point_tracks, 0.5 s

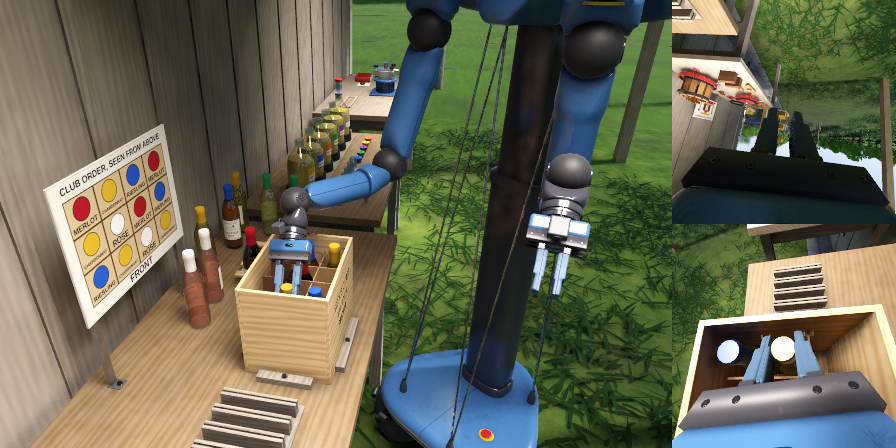R -115 160 1158, -7 96 -28, -99 -4 10, 30. L 350 107 825, -32 89 -33, 91 19 -38, 20. Base. Camera 922, -2 -88 -47
0: (290.4, 241.7, 1.191)
1: (296.1, 292.0, 1.155)
2: (275.2, 290.8, 1.160)
10: (557.8, 223.4, 0.864)
11: (558.0, 290.2, 0.818)
12: (532.4, 284.4, 0.833)
base: (0.000, 0.000, 0.000)

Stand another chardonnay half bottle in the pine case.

0: (290.4, 241.8, 1.191)
1: (299.2, 292.3, 1.154)
2: (272.0, 290.8, 1.161)
10: (558.3, 223.0, 0.865)
11: (558.4, 289.8, 0.818)
12: (532.8, 284.0, 0.833)
